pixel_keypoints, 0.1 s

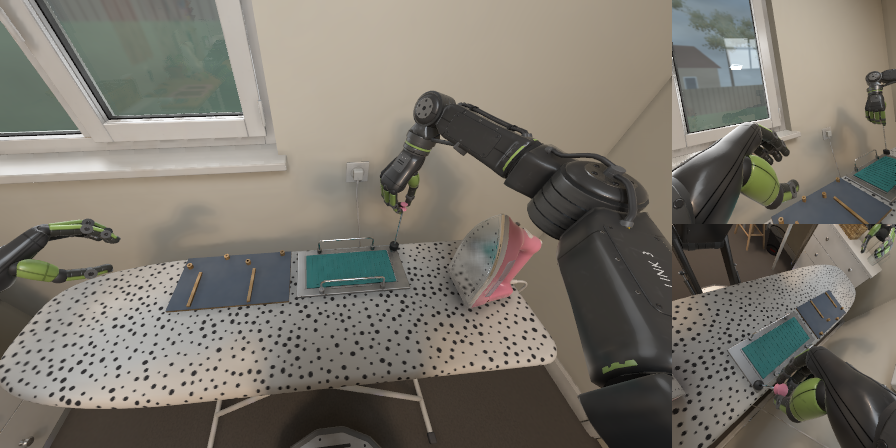R 174 -49 623, 29 61 74, -86 51 -8, 7, tips 13 36 124, 21 64 125, 4 52 124, -13 54 122, -28 56 109. L -409 52 436, 64 17 75, -6 98 -17, 36, tips 15 -22 124, 21 -73 126, 4 -72 125, -13 -73 121, -28 -75 109. Base. Head -6 43. Camera 1433, 0 -73 -68

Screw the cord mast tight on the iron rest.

R559410523571470492563472505t505512496i499493498m501500500r500500500l500500500 L158533499267568499274517501t500500500i500501499m500500500l500500500 B500500500 E499500
